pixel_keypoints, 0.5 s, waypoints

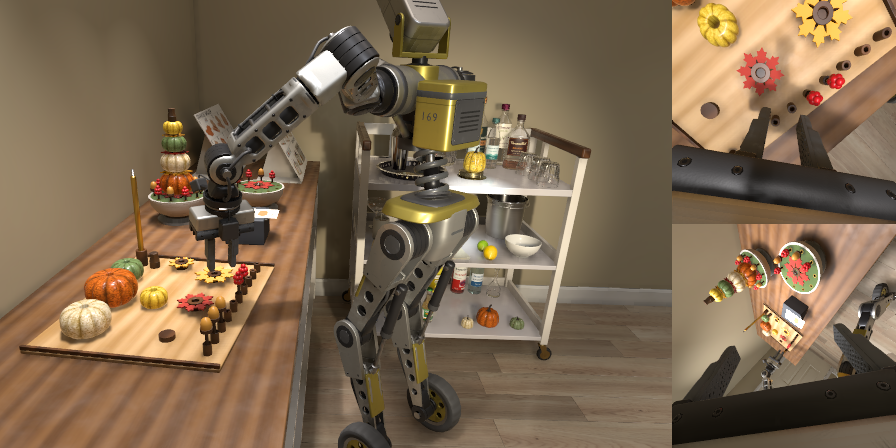R -81 -481 1695, -47 80 -37, 62 60 51, 110. L -226 75 944, -13 86 49, 85 -16 50, 32. Base. Camera 520, 4 -94 -34

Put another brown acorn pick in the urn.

R492262500 L384509432395588435371596436 B500500500
